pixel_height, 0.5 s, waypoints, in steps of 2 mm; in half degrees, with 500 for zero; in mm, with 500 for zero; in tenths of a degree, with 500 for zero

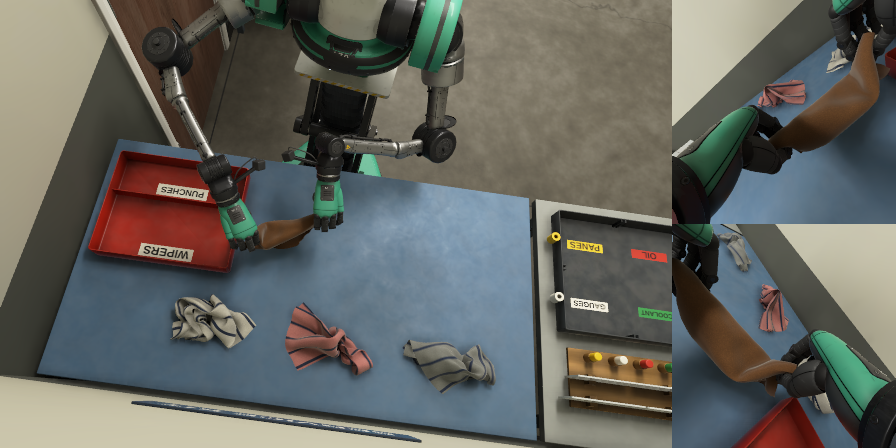R -143 1132 385, 6 99 -13, 46 -14 -87, 0, tips 14 43 123, 18 58 126, 4 56 125, -12 50 122, -28 52 110. L 35 1139 443, 0 99 -15, 0 15 99, 0, tips 16 -45 122, 21 -62 125, 4 -57 125, -13 -54 122, -28 -56 109. Base. Camera 2083, 6 93 36, 100 -7 0

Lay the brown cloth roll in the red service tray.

R251238476500500500500t505525488i501482493m501493497r500501500l500500500 L319220472500500500500t502478489i499518493m500506497r500500500l500500500 B500496492
